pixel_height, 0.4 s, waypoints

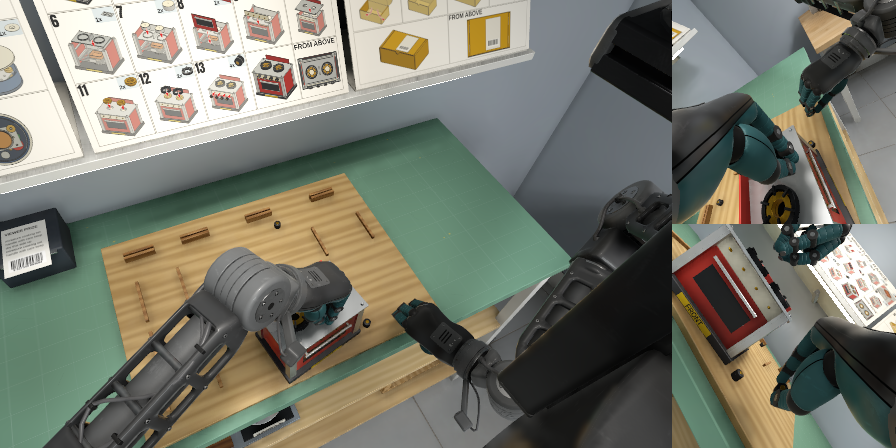R 185 725 351, -23 75 62, -73 -55 40, 3, tips 14 33 125, 16 58 125, 7 44 67, -10 41 59. L 36 622 303, 3 100 4, -77 5 -64, 0, tips 15 -40 124, 24 -49 125, 6 -49 125, -10 -41 61. Base. Camera 798, 7 79 61, 100 -9 0

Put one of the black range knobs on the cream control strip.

R378339086540468491497t501507499i501494499m500500500r500500500 L323315177t500497499i499502499m500502499r500500501 B500500500
